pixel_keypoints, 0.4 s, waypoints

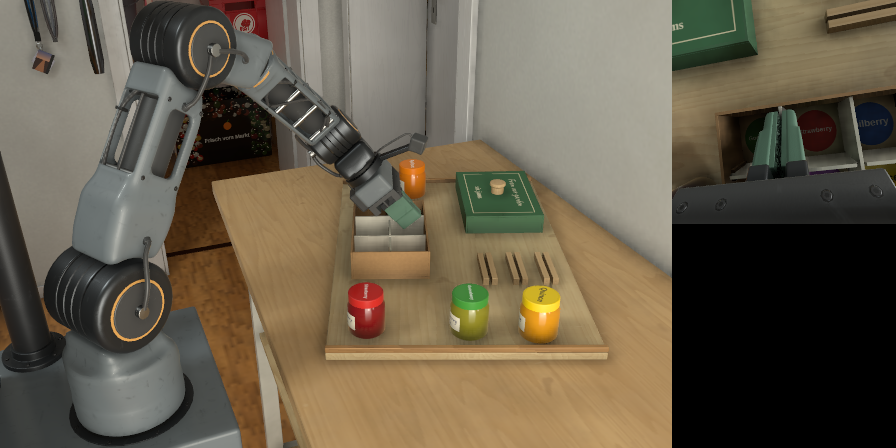R 119 -14 1214, 67 67 32, -4 46 -89, 2. Camera 613, -4 -89 -46

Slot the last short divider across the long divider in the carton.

R523415502570486500571493504
